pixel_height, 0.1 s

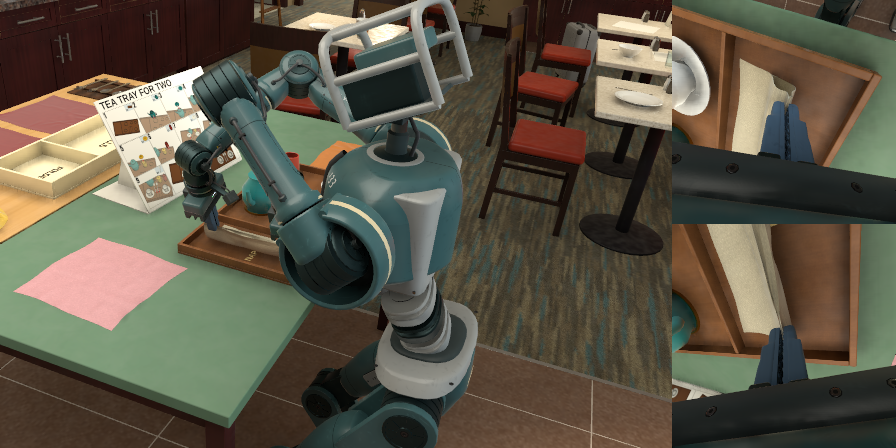R -227 747 1278, 12 94 33, -30 35 -89, 2. L -34 748 1209, 12 94 33, -30 35 -89, 2. Base. Camera 810, 4 49 87, 100 -8 0

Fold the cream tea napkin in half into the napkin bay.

R209229051503500500498 L291252049503501499498 B500500500
